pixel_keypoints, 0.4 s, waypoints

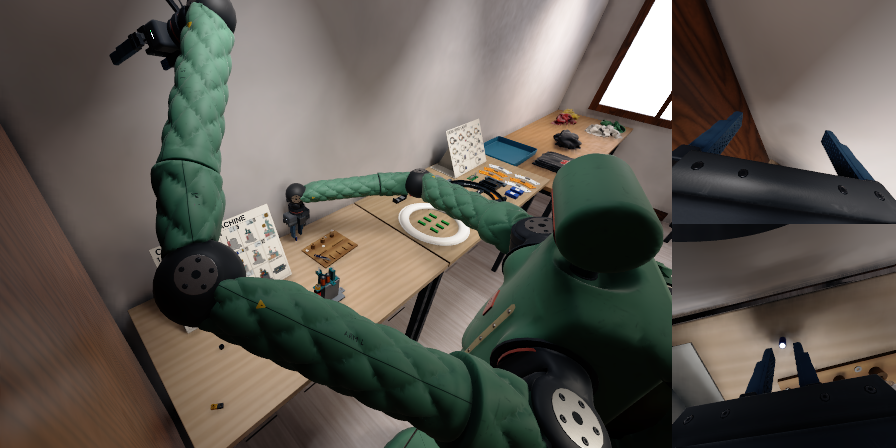R -176 42 1434, -6 80 60, 73 -37 57, 27. L -416 -352 691, -88 18 44, 36 -33 87, 110. Base. Camera 950, 6 -80 -60

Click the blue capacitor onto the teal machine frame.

R460487510 L345220500333261500279251500 B500500500
